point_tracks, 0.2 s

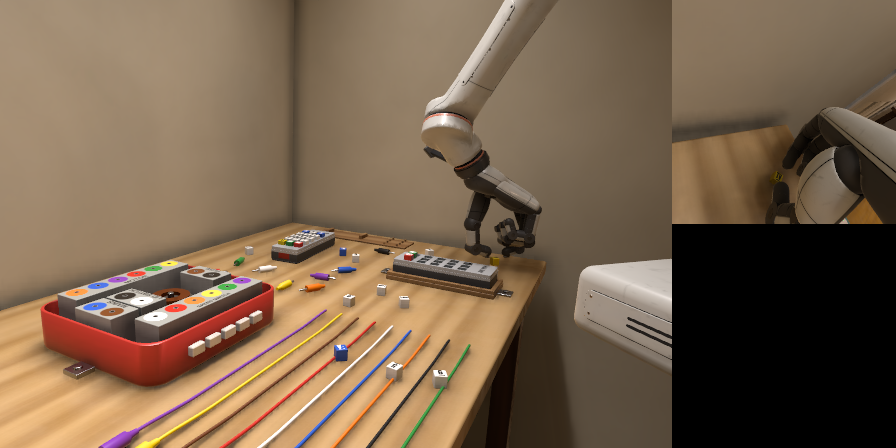R 318 68 982, -3 98 22, 98 -1 19, 10, tips 24 44 154, 25 89 157, 9 62 105, -14 57 94, -30 55 85. Base. Camera 281, 3 -98 -21
0: (502.0, 197.7, 0.956)
1: (488.7, 257.8, 0.979)
2: (502.8, 257.4, 0.985)
3: (0.024, 0.044, 0.154)
4: (0.025, 0.089, 0.157)
5: (0.009, 0.062, 0.105)
6: (-0.014, 0.057, 0.094)
7: (-0.030, 0.055, 0.085)
base: (0.000, 0.000, 0.000)

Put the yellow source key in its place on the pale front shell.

0: (501.4, 200.0, 0.959)
1: (489.6, 259.7, 0.983)
2: (500.7, 259.4, 0.988)
3: (0.024, 0.048, 0.154)
4: (0.025, 0.084, 0.156)
7: (-0.030, 0.055, 0.084)
